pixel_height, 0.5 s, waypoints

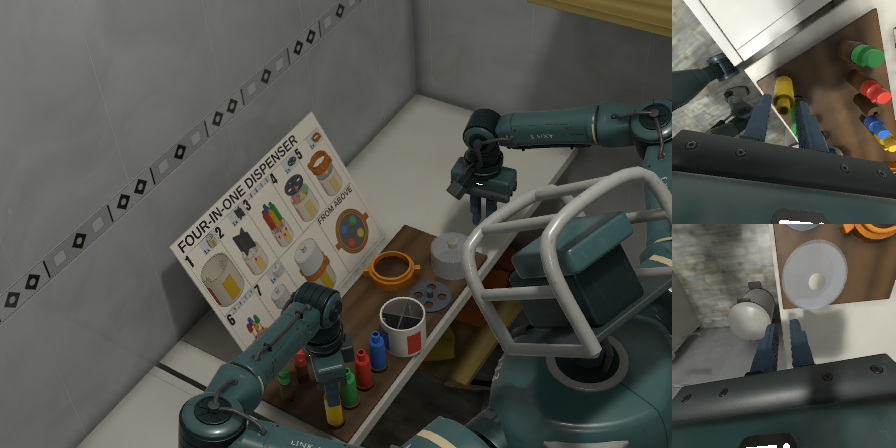R 153 1335 1417, 0 100 0, -89 1 45, 16. L -135 1357 1054, 0 100 0, -21 0 98, 30. Base. Camera 1450, -6 68 73, 100 9 0

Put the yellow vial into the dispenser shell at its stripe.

R483218115 L330389093500500500481 B500500500
